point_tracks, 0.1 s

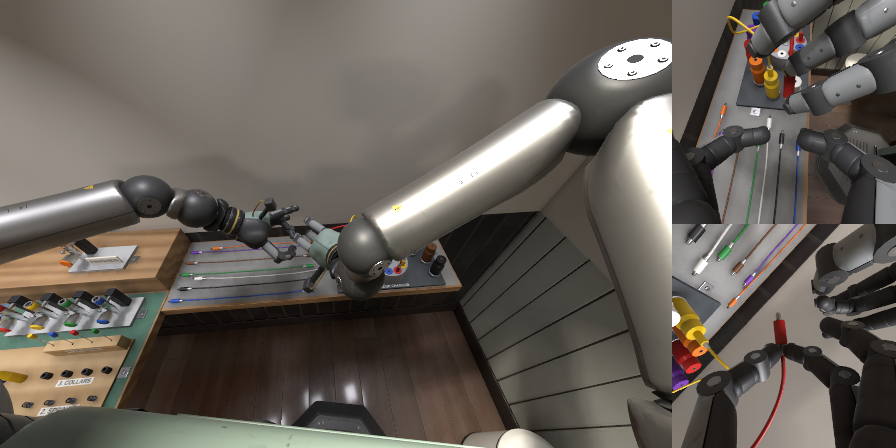R -43 37 573, -34 -18 92, -76 -53 -38, 1, tips 0 -12 144, 23 41 147, 0 7 145, -23 41 147. L -105 50 591, 75 35 56, 13 75 -64, 23, tips 0 21 129, 23 -103 129, 0 -19 131, -23 -103 129. Base. Camera 1512, 0 -69 -72
0: (334.1, 252.1, 0.462)
1: (321.1, 240.0, 0.577)
2: (314.6, 235.8, 0.569)
3: (0.000, -0.012, 0.144)
4: (0.023, 0.041, 0.147)
5: (0.000, 0.007, 0.145)
6: (-0.023, 0.041, 0.147)
10: (249.6, 226.6, 0.523)
11: (294.5, 249.1, 0.577)
12: (294.2, 235.8, 0.604)
13: (0.000, 0.021, 0.129)
14: (0.023, -0.103, 0.129)
15: (0.000, -0.019, 0.131)
16: (-0.023, -0.103, 0.129)
base: (0.000, 0.000, 0.000)

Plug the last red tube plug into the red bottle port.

0: (334.3, 251.8, 0.462)
1: (321.1, 239.7, 0.577)
2: (314.8, 235.7, 0.569)
3: (0.000, -0.006, 0.142)
4: (0.023, 0.041, 0.146)
5: (0.000, 0.000, 0.142)
6: (-0.023, 0.042, 0.147)
10: (255.2, 226.6, 0.525)
11: (299.5, 249.0, 0.579)
12: (298.9, 235.6, 0.606)
15: (0.000, -0.020, 0.131)
